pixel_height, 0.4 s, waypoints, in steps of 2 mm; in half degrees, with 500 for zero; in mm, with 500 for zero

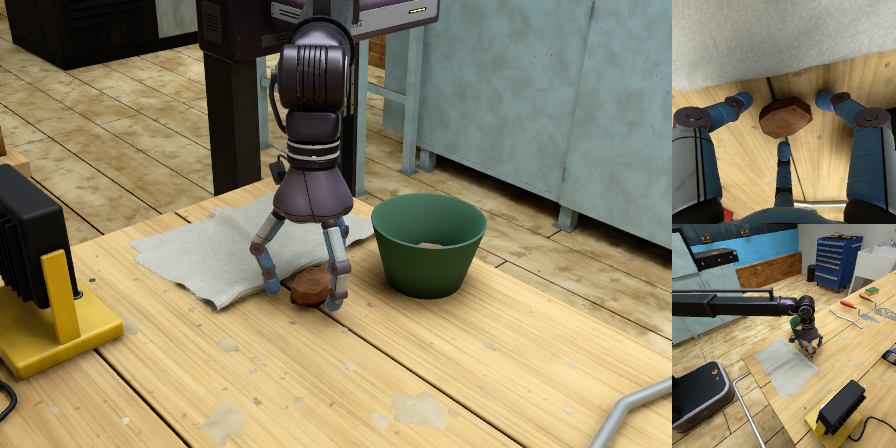R -23 498 749, 0 99 -14, 100 1 1, 77, tips 0 -47 147, 40 24 146, -41 23 147. Camera 1369, 0 49 87, 100 -1 0

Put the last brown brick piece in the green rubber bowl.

R312283434508477502501t500499500i502499500m500500500
